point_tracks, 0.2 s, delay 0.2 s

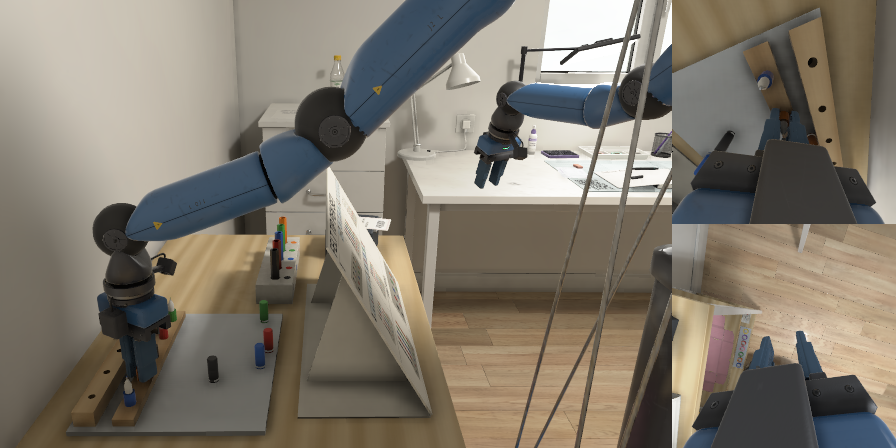R 375 -108 1405, -10 78 62, 90 -19 39, 34. L -293 218 854, 0 94 35, -87 -17 46, 15. Base. Camera 1345, 1 -94 -35
0: (499.8, 137.1, 1.331)
1: (477.4, 181.2, 1.395)
2: (494.9, 177.6, 1.416)
10: (130.7, 296.4, 0.812)
11: (132.4, 364.1, 0.862)
12: (148.8, 370.8, 0.846)
base: (0.000, 0.000, 0.000)

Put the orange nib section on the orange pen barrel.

10: (126.5, 267.8, 0.813)
11: (132.0, 338.7, 0.859)
12: (141.8, 341.9, 0.850)
